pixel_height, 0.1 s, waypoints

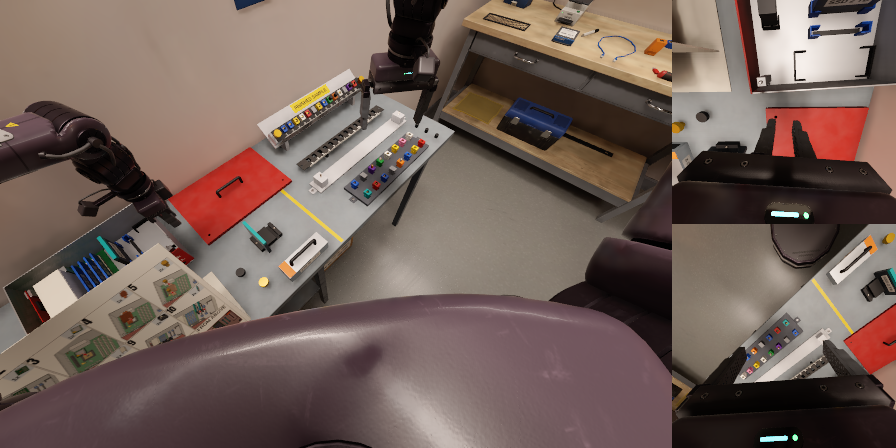R 120 325 440, 0 100 0, -99 0 -17, 110. L -436 533 313, 0 100 0, -66 0 75, 23. Base. Camera 665, 0 87 49, 100 0 0

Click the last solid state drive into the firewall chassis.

R390118340500500500500 L209219133500586500500 B500500500
